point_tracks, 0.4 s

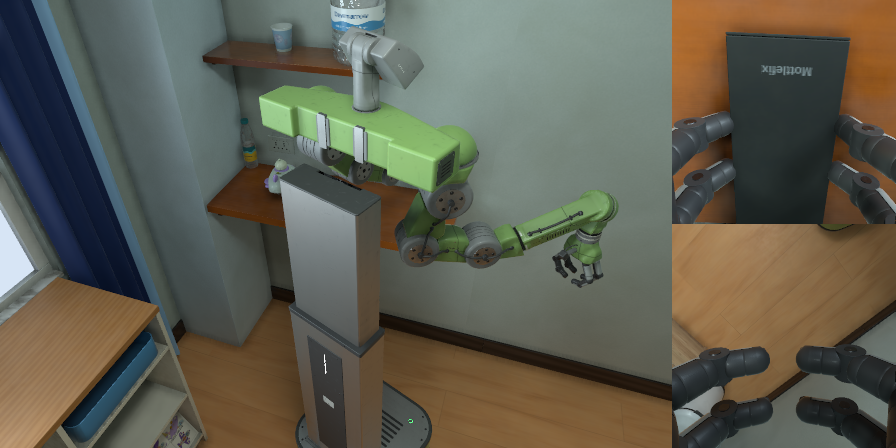R 676 155 1402, 5 79 61, -49 -51 70, 15, tips 18 -16 130, 18 15 130, -18 15 130, -18 -15 131. L 399 -94 1989, 4 79 61, -94 -18 29, 64, tips 19 40 146, 18 -40 146, -18 -41 146, -18 39 146. Base. Camera 2093, -4 -79 -61
0: (583.2, 245.0, 1.329)
1: (577.3, 280.9, 1.390)
2: (567.1, 273.7, 1.414)
3: (0.018, -0.016, 0.130)
4: (0.018, 0.015, 0.130)
5: (-0.018, 0.015, 0.130)
6: (-0.018, -0.015, 0.131)
10: (436.3, 174.3, 1.916)
11: (423.4, 198.0, 2.001)
12: (444.1, 201.4, 1.977)
13: (0.019, 0.040, 0.146)
14: (0.018, -0.040, 0.146)
15: (-0.018, -0.041, 0.146)
16: (-0.018, 0.039, 0.146)
base: (0.000, 0.000, 0.000)

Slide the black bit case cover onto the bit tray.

0: (583.2, 244.9, 1.330)
1: (577.3, 280.8, 1.390)
2: (567.2, 273.6, 1.415)
3: (0.018, -0.015, 0.130)
6: (-0.018, -0.016, 0.131)
10: (436.3, 174.4, 1.916)
11: (425.2, 198.3, 2.000)
12: (442.3, 201.0, 1.980)
13: (0.019, 0.023, 0.143)
14: (0.018, -0.015, 0.141)
15: (-0.018, -0.017, 0.142)
16: (-0.018, 0.014, 0.141)
